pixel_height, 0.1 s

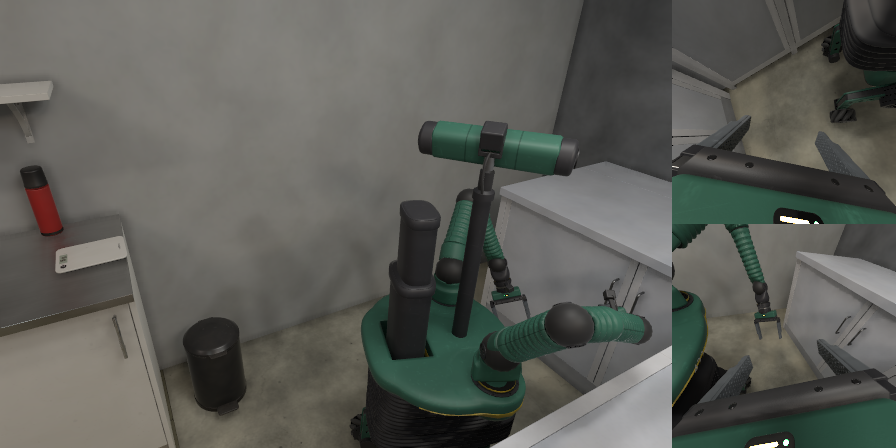R 772 889 1067, 7 53 84, 93 -35 14, 110. L 741 1217 1414, 29 88 -38, -92 37 14, 110. Base. Camera 1292, 0 47 88, 100 0 0

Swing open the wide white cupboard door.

R583314403 L520319085487470498500 B500500500
